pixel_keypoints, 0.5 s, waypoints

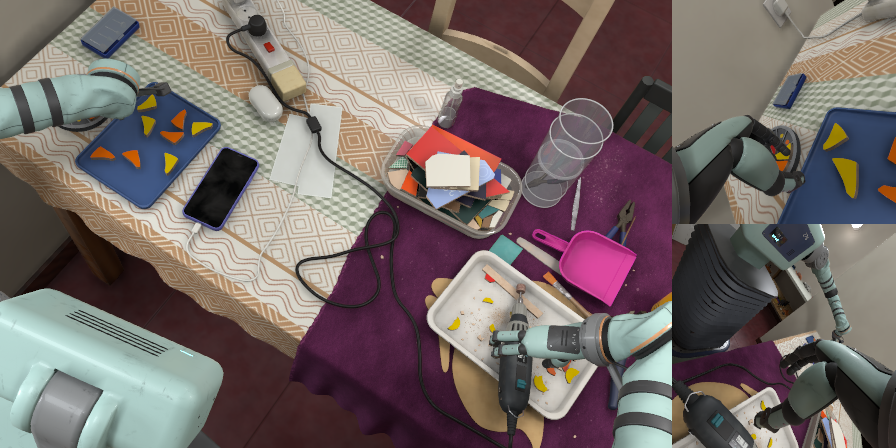R 258 183 1025, -16 35 92, -96 -26 -6, 61, tips 12 3 105, 18 76 105, 3 76 105. L -387 -206 1302, -6 43 90, 53 78 -34, 15, tips 13 -20 104, 13 -58 105, 5 -36 62. Base. Camera 1155, 7 -44 -90

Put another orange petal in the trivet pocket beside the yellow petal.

R722669500714708500656685500t500500500i499501500m500500500 L326294498337365499336345499t500500500i500500500m500500500 B500500500
